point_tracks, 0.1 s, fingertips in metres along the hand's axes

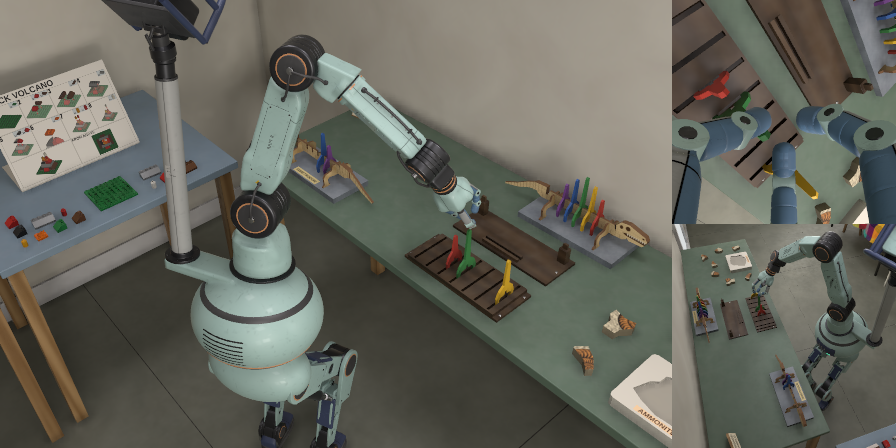R 321 -21 1742, 49 46 74, 83 1 -55, 22, tips 0 -19 146, 17 9 147, -16 9 146. Base. Camera 1282, -5 -77 -64
0: (449.2, 189.8, 1.653)
1: (459.5, 214.1, 1.754)
2: (475.7, 214.1, 1.731)
3 thumb: (0.000, -0.019, 0.146)
4 index: (0.017, 0.009, 0.147)
5 middle: (-0.016, 0.009, 0.146)
base: (0.000, 0.000, 0.000)

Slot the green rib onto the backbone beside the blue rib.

0: (451.2, 196.1, 1.654)
1: (461.6, 220.2, 1.754)
2: (477.7, 220.3, 1.731)
5 middle: (-0.017, 0.009, 0.146)
